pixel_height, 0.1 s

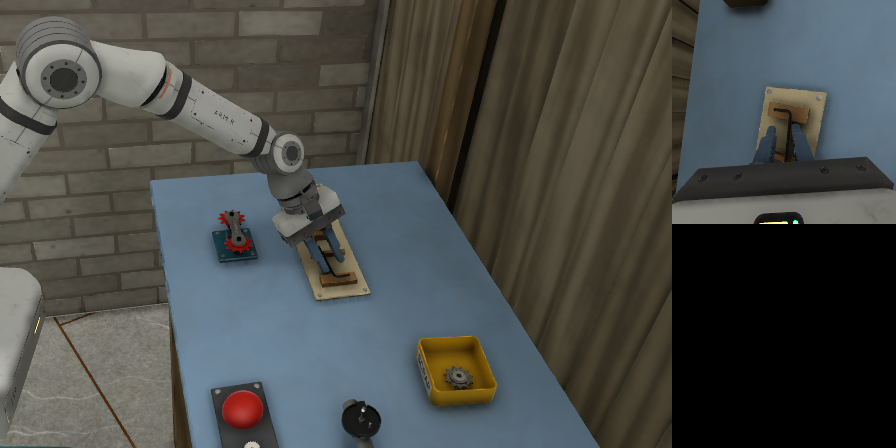R 84 878 1020, 48 87 -13, -79 36 -49, 22. Camera 910, 7 61 79, 99 -11 0

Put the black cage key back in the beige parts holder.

R329259032500500500500
